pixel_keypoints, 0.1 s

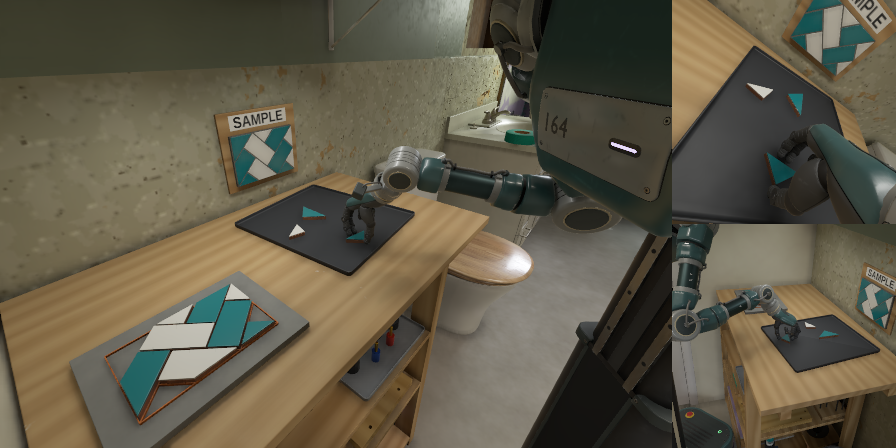R 59 28 776, 1 88 48, -63 -37 68, 40, tips 15 20 124, 24 75 125, 6 74 125, -10 40 66, -22 39 59. Base. Camera 424, -1 -87 -49

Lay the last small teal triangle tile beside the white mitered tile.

R523449500529521503515509497t500505500i500496500m500495500r500500499l500500500 B500500500
